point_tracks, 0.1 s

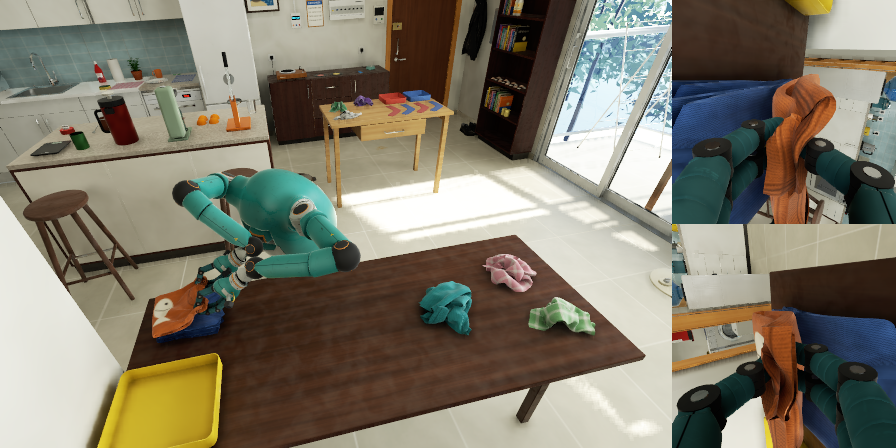R -480 212 1229, -81 56 14, 53 62 59, 2, tips 0 -13 147, 12 6 148, -12 6 147. L -446 277 1138, -80 58 14, -54 -60 -59, 3, tips 0 15 146, 12 -6 148, -12 -6 146. Base. Camera 959, -5 -82 -58
0: (226.6, 263.8, 1.212)
1: (198.5, 280.5, 1.222)
2: (203.2, 283.7, 1.235)
3: (0.000, -0.013, 0.147)
4: (0.012, 0.006, 0.148)
5: (-0.012, 0.006, 0.147)
10: (227.9, 286.5, 1.121)
11: (197.8, 304.8, 1.131)
12: (203.2, 308.0, 1.145)
13: (0.000, 0.015, 0.146)
14: (0.012, -0.006, 0.148)
15: (-0.012, -0.006, 0.146)
base: (0.000, 0.000, 0.000)

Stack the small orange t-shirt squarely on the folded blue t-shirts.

0: (231.7, 267.8, 1.226)
1: (202.7, 283.2, 1.233)
2: (206.5, 286.3, 1.244)
3: (0.000, 0.004, 0.139)
4: (0.012, -0.006, 0.142)
5: (-0.012, -0.005, 0.142)
10: (233.0, 290.5, 1.136)
11: (202.1, 307.5, 1.143)
12: (206.4, 310.5, 1.155)
13: (0.000, -0.002, 0.139)
14: (0.012, 0.007, 0.141)
15: (-0.012, 0.005, 0.142)
